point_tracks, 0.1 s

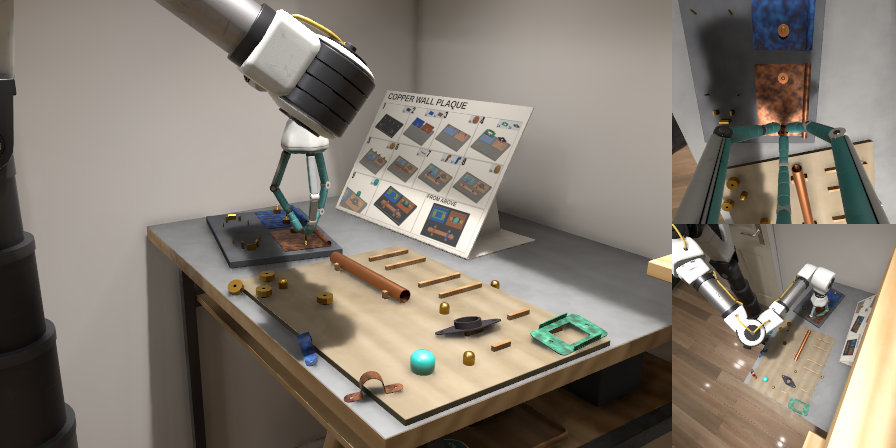R -55 6 1189, 0 96 30, 98 5 -18, 10, tips 0 -13 199, 9 5 199, -10 5 199. Base. Camera 406, -1 -96 -29
0: (304.2, 162.7, 1.154)
1: (297.4, 225.7, 1.192)
2: (313.1, 226.6, 1.186)
3: (0.000, -0.013, 0.199)
4: (0.009, 0.005, 0.199)
5: (-0.010, 0.005, 0.199)
base: (0.000, 0.000, 0.000)

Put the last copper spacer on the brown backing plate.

0: (304.4, 166.0, 1.156)
1: (300.3, 229.0, 1.193)
2: (310.7, 229.6, 1.189)
3: (0.000, -0.002, 0.195)
4: (-0.003, -0.004, 0.194)
5: (0.001, -0.003, 0.195)
